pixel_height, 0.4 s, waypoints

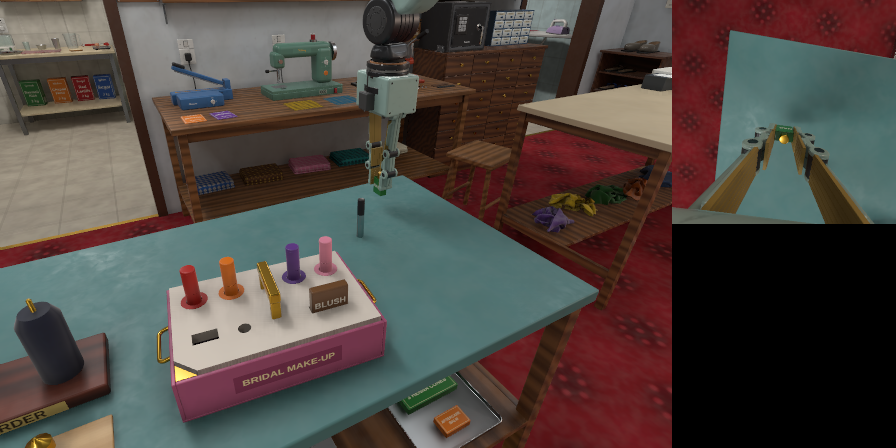R 107 386 888, -1 100 1, 50 1 -87, 31. Camera 478, 0 50 86, 100 0 0

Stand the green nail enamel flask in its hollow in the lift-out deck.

R367163150499525499491
